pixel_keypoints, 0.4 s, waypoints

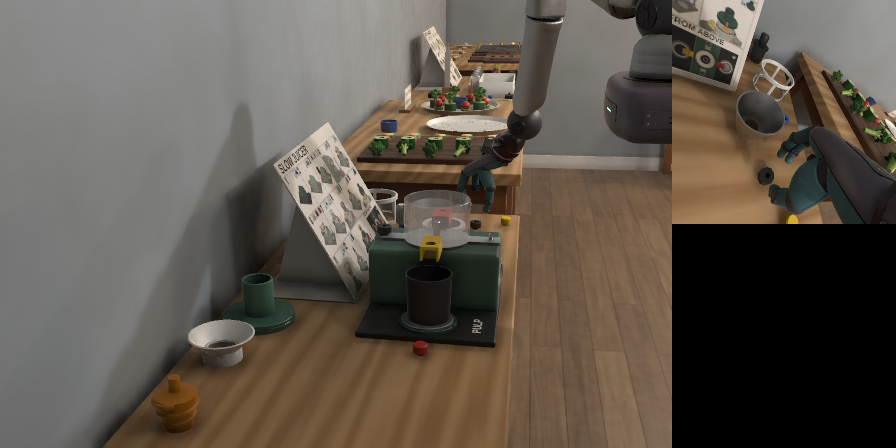R 333 -45 1900, 3 95 30, -71 -19 68, 38, tips 15 20 124, 24 73 125, 6 74 125, -10 40 66, -21 39 60. Base. Camera 603, -3 -95 -30

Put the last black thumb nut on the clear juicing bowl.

R638423504648500503626491505t500500500i500500500m500500500r500500500l500500500 B500500500
